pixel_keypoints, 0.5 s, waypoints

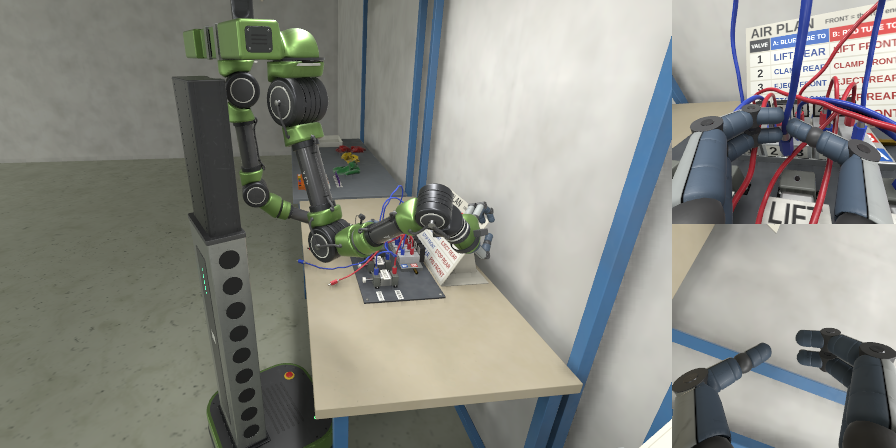R 379 9 938, 74 -12 67, -15 -99 0, 24, tips 0 -21 130, 12 20 130, -12 20 131. L 210 23 1621, 96 -9 27, 27 57 -77, 2, tips 0 11 129, 12 -8 130, -12 -8 130. Base. Camera 804, 0 -91 -40

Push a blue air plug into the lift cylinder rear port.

R627514500653519500650489500t500500499i500500500m500500500 L523510502549507505548505499t500496498i500502499m500502499 B500500500
